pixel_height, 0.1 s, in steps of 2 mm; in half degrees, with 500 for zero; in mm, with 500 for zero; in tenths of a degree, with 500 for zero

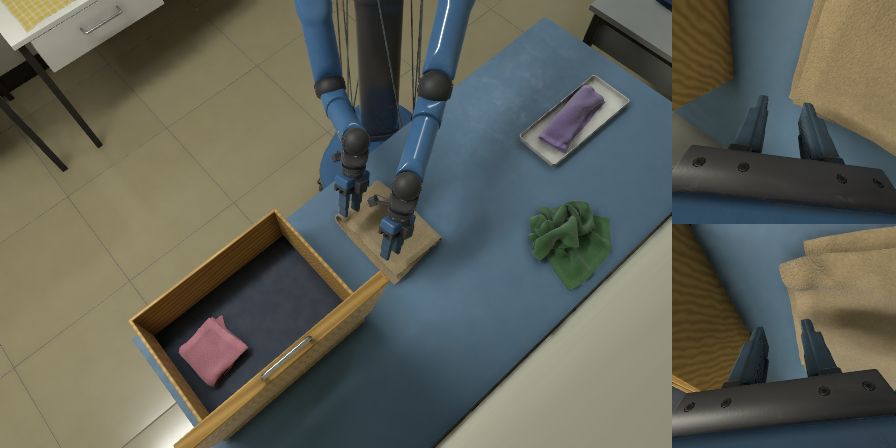R -63 1499 766, -12 87 -48, 70 42 58, 39. L 52 1500 628, -19 87 -46, 68 45 57, 36. Base. Camera 2425, -6 90 43, 100 7 0

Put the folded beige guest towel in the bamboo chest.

R349208463 L390250463 B500500500
